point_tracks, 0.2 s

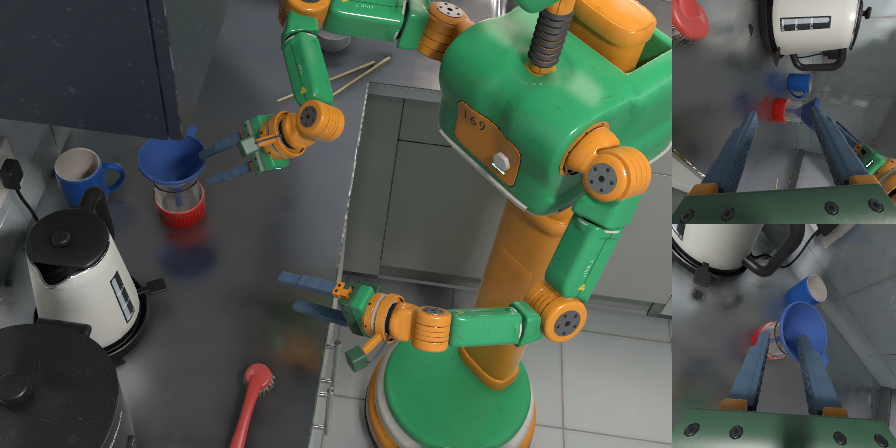R -197 -91 1391, -77 25 59, -29 -96 2, 32. L -62 104 1326, -85 -18 50, -28 -64 -71, 60. Camera 2071, 4 -61 -79
0: (265.1, 142.6, 1.321)
1: (215.1, 181.0, 1.391)
2: (205.7, 149.8, 1.392)
10: (362.4, 310.2, 1.267)
11: (285.1, 276.0, 1.298)
12: (301.8, 307.2, 1.355)

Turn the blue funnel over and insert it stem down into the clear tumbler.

done
